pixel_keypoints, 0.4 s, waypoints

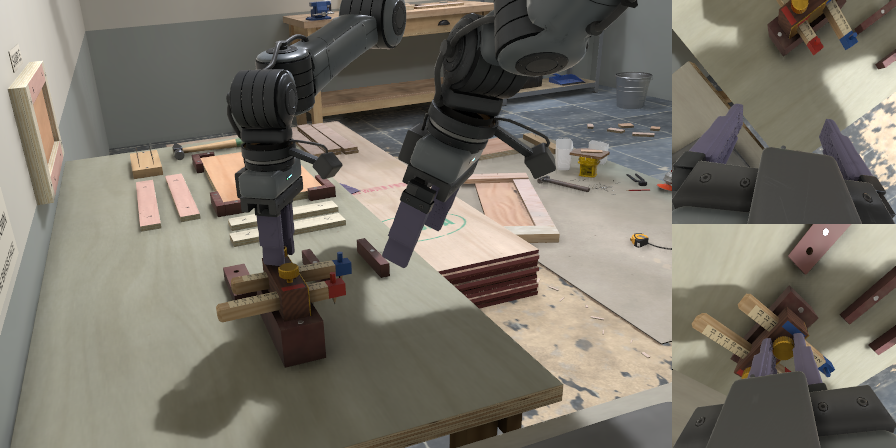R -78 36 877, 6 92 39, 31 -39 87, 24. L 90 11 717, -26 81 52, 47 -36 80, 94. Base. Camera 482, -6 -92 -38

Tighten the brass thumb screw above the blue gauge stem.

R433412501430550499454526502 L617372502 B500500500
